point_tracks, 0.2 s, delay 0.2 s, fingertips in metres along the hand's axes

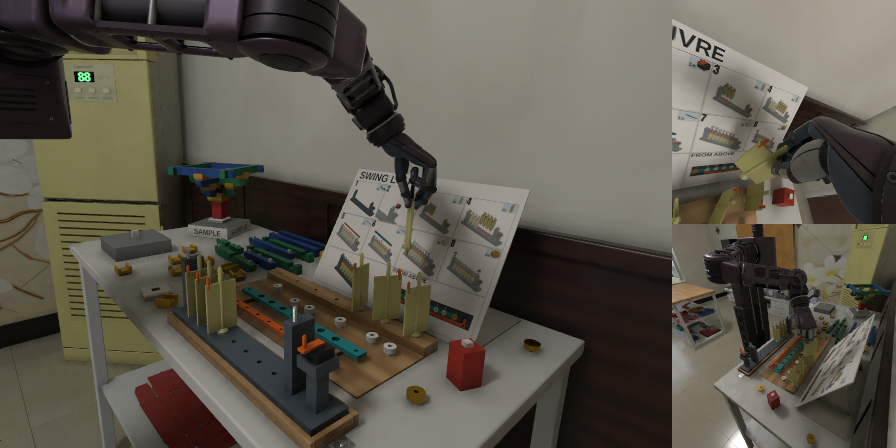R 130 -38 692, -3 97 23, 100 2 3, 0, tips 13 35 105, 20 47 105, 7 46 105, -8 36 47, -18 35 43. Base. Camera 1143, 2 -97 -23
0: (416.3, 128.4, 0.664)
1: (405.1, 200.3, 0.692)
2: (416.7, 200.6, 0.692)
3 thumb: (0.013, 0.035, 0.105)
4 index: (0.020, 0.047, 0.105)
5 middle: (0.007, 0.046, 0.105)
6 ring: (-0.008, 0.036, 0.047)
7 little: (-0.018, 0.035, 0.043)
base: (0.000, 0.000, 0.000)

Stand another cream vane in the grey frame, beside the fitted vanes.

0: (373.1, 137.6, 0.645)
1: (364.7, 211.9, 0.667)
2: (373.9, 210.8, 0.678)
3 thumb: (0.014, 0.050, 0.099)
4 index: (0.018, 0.040, 0.102)
5 middle: (0.005, 0.038, 0.102)
6 ring: (-0.008, 0.035, 0.047)
